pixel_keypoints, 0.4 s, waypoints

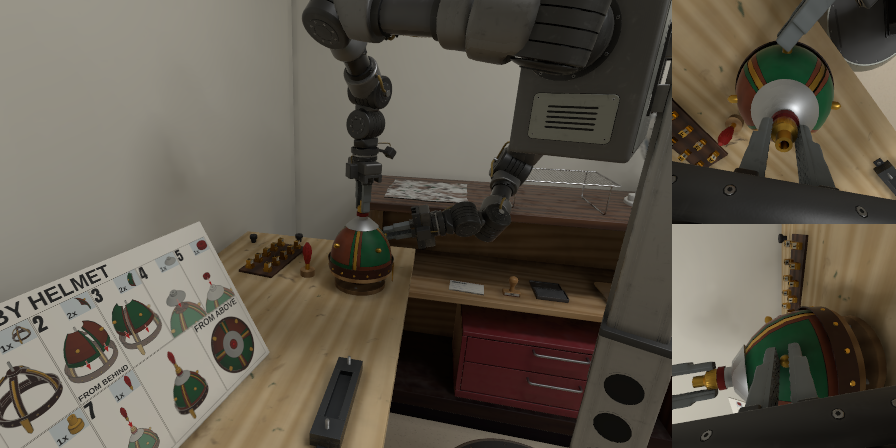R 147 25 1123, -96 18 21, 26 84 47, 11. L 70 -47 1049, -2 94 33, 35 32 -88, 25. Base. Camera 524, 1 -94 -33

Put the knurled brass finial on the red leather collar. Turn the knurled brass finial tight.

R594500500550507502552517498 L527404502523475506527470496 B500500500
